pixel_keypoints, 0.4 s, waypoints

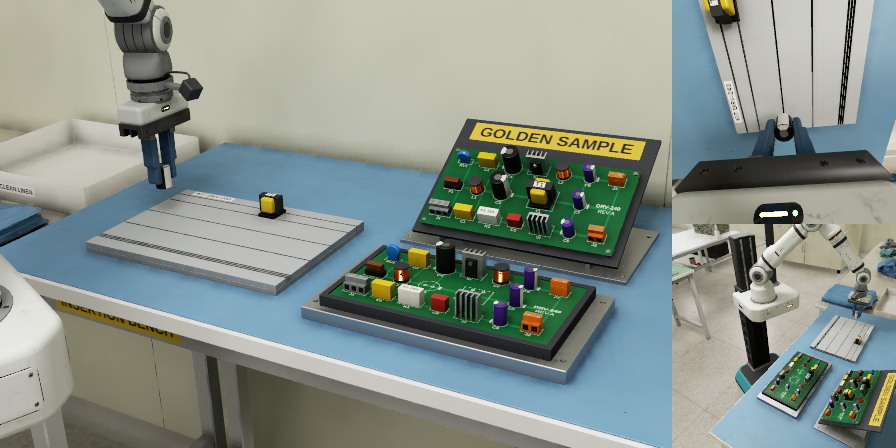R -272 -80 1430, 5 92 38, -52 35 -78, 24. Base. Camera 553, -5 -92 -39

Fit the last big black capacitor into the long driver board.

R354293451367407447358413459 B500500500
